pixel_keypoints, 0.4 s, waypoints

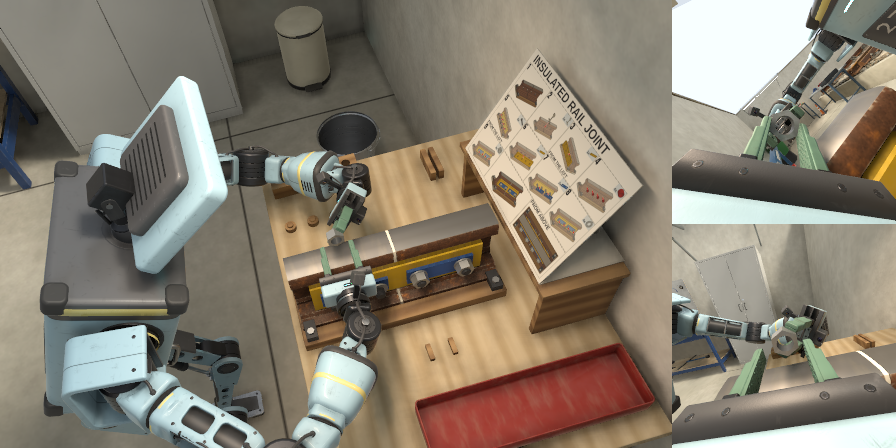R 4 57 1291, -22 -76 61, 97 -25 5, 53. L 2 21 1319, -24 62 -75, -40 64 65, 35. Base. Camera 1316, -12 -60 -79

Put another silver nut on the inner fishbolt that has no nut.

R512594510483534509515521509 L512466500496521496503504504 B500500500
